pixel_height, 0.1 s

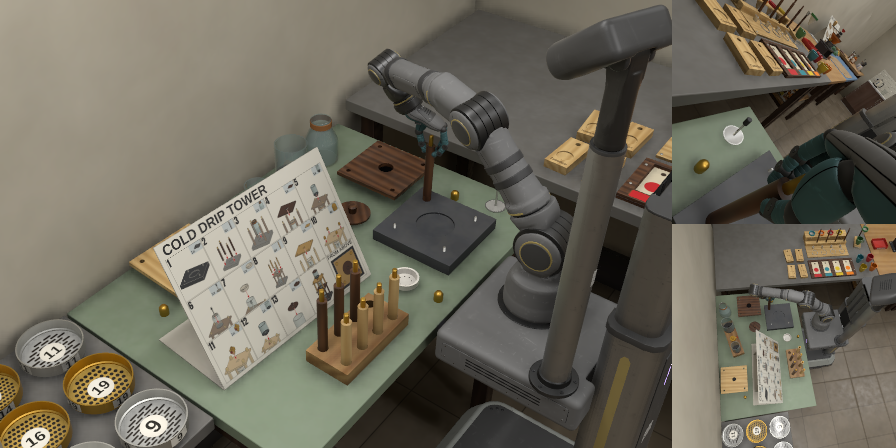R 203 1068 1566, 0 100 0, 92 0 -40, 12, tips 13 26 104, 20 50 105, 5 51 105. Base. Camera 1237, 0 63 77, 100 1 0

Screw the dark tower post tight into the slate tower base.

R430148172500492500488t500500500i500500500
